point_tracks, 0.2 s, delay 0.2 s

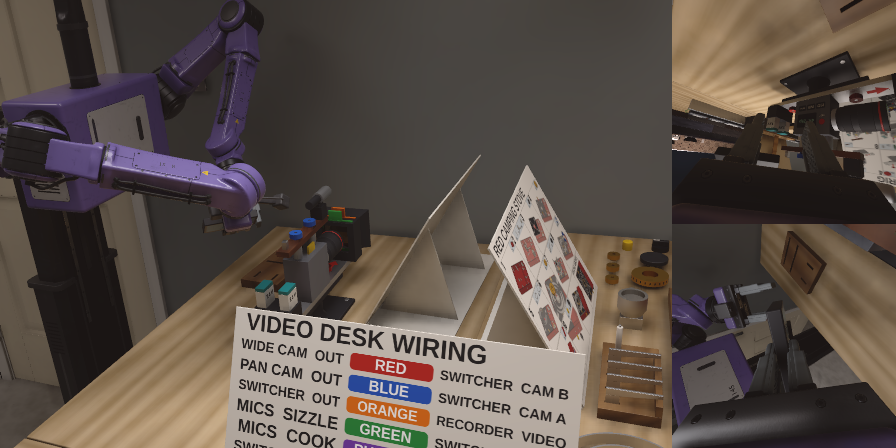R -215 -11 1393, -22 23 95, 23 96 -18, 15. L -206 -3 1552, 28 87 -41, 95 -18 26, 50. Base. Camera 755, -8 -92 -37
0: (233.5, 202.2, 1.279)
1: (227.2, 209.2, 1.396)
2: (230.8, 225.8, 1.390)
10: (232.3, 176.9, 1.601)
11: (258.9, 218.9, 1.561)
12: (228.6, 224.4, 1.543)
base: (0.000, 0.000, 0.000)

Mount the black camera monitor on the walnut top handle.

0: (219.7, 162.3, 1.251)
1: (238.1, 184.5, 1.365)
2: (237.2, 194.3, 1.357)
10: (234.8, 175.8, 1.608)
11: (261.5, 217.5, 1.568)
12: (231.3, 223.1, 1.550)
